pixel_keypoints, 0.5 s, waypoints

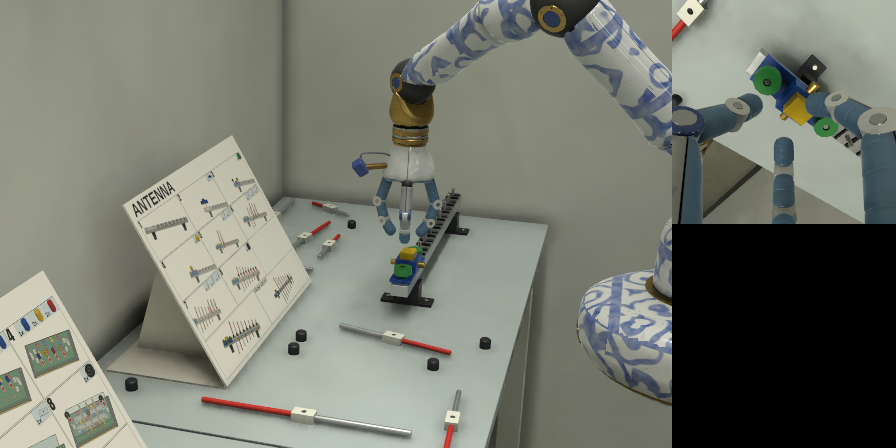R 117 10 1724, -3 96 29, 11 -29 95, 40, tips 0 -28 146, 24 14 147, -24 14 147. Base. Camera 713, 2 -94 -33

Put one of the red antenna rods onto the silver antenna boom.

R543443425555560432527547422t500500500i500500500m500500500 B500500500
